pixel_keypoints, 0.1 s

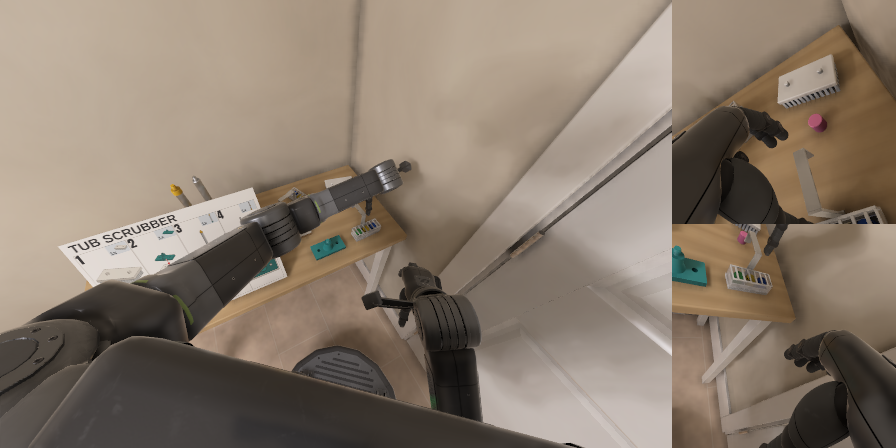R 160 172 533, 0 61 79, 21 -78 59, 96, tips 15 -12 123, 21 106 124, 4 106 125, -13 107 122, -28 104 102. L 77 -73 771, 1 60 80, 58 64 -50, 85, tips 15 4 124, 24 -97 125, 6 -97 126, -10 -40 66, -22 -39 60. Base. Head 12 52. Camera 1437, 0 -61 -79

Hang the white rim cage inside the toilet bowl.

R580574499 L524429511530482512513457506t500499500i500500500m500500500r500500500l500500500 B500500500
